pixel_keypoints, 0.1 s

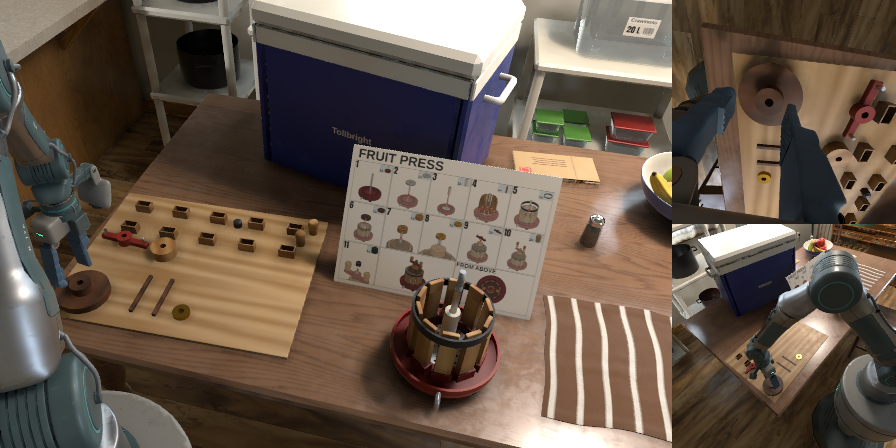R -522 76 1173, -2 75 66, 37 -61 70, 58. Base. Camera 1706, 2 -74 -67

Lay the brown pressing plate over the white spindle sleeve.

R230488500233573500259536500 B500500500
